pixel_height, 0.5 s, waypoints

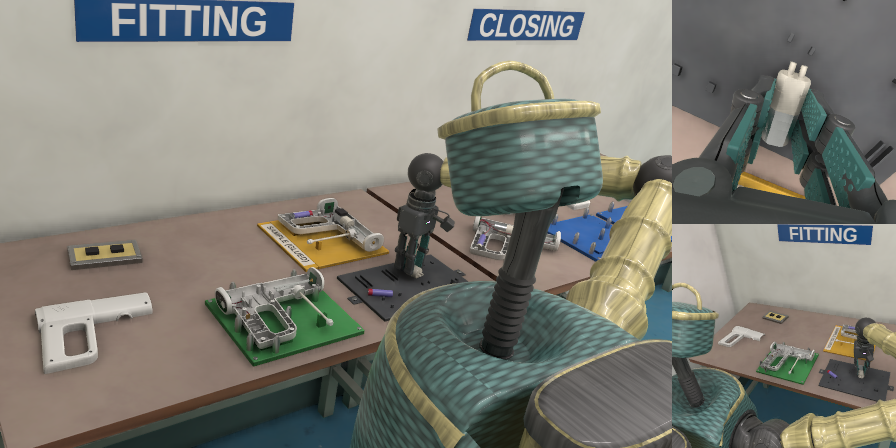R 270 755 1383, 0 100 0, -68 0 -73, 27. Camera 791, 5 44 90, 99 -12 0

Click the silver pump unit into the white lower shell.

R398241097499481500496
